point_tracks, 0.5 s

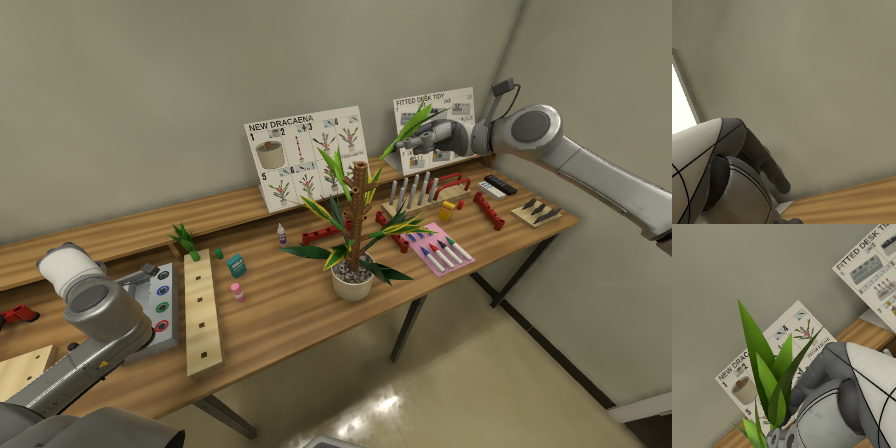R 138 -175 553, -95 23 20, 6 -51 86, 0, tips 17 40 133, 17 61 134, 7 49 68, -11 46 60. L -554 88 564, -55 17 82, 63 73 27, 14, tips 15 -29 134, 17 -72 135, 7 -47 80, -11 -44 71. Base. Camera 712, 0 -73 -69
0: (456.0, 126.2, 0.529)
1: (399.0, 143.9, 0.544)
2: (397.6, 141.8, 0.562)
3: (0.017, 0.040, 0.133)
4: (0.017, 0.061, 0.134)
5: (0.007, 0.049, 0.068)
6: (-0.011, 0.046, 0.060)
10: (70.1, 259.7, 0.466)
11: (93.2, 267.7, 0.569)
12: (79.4, 257.2, 0.560)
13: (0.015, -0.029, 0.134)
14: (0.017, -0.072, 0.135)
15: (0.007, -0.047, 0.080)
16: (-0.011, -0.044, 0.071)
base: (0.000, 0.000, 0.000)

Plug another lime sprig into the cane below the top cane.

0: (442.7, 167.2, 0.600)
1: (395.3, 181.6, 0.591)
2: (392.6, 179.3, 0.609)
3: (0.015, 0.049, 0.130)
4: (0.018, 0.053, 0.131)
5: (0.007, 0.048, 0.068)
10: (70.2, 259.8, 0.466)
11: (93.1, 267.7, 0.569)
12: (79.4, 257.2, 0.560)
16: (-0.011, -0.043, 0.070)
